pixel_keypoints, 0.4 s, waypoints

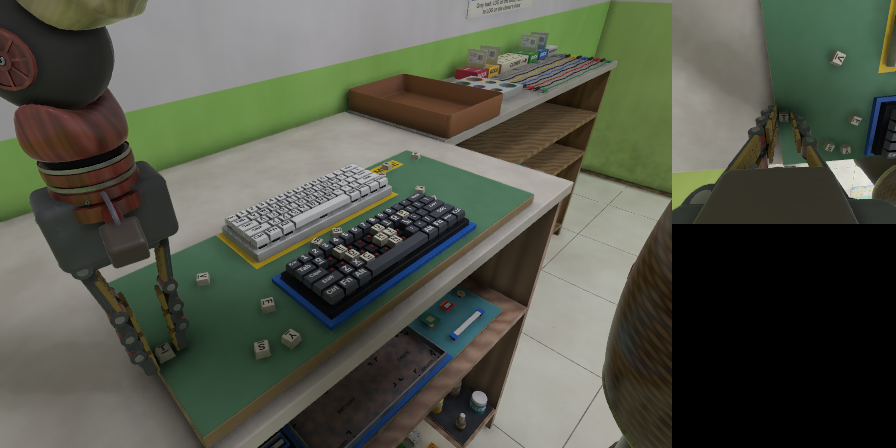R -181 117 416, 4 84 54, 78 -36 51, 22. Camera 364, -3 -84 -54

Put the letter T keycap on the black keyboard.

R286527500308682506339657495
